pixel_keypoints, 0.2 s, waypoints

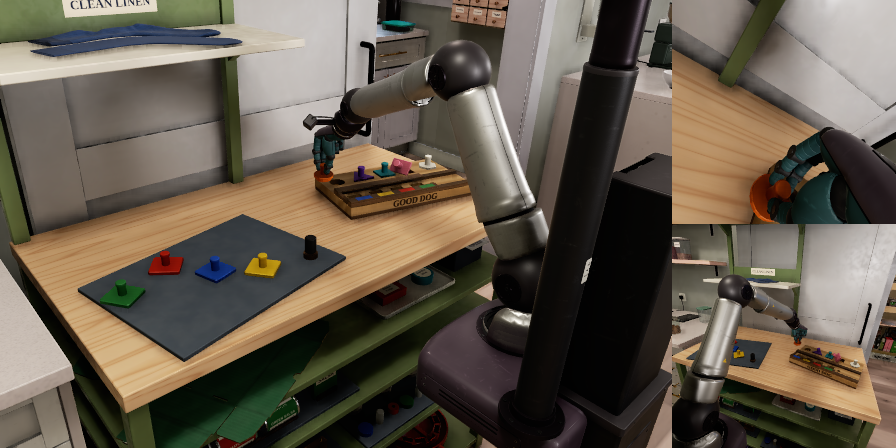R -29 -142 1437, -8 83 56, -42 -53 73, 9, tips 15 34 124, 24 59 126, 6 58 124, -10 42 59, -22 40 53. Base. Camera 625, 2 -89 -45

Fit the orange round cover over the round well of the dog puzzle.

R505345537502411539499405534t501503499i499496499m500499500r500500501l501500501
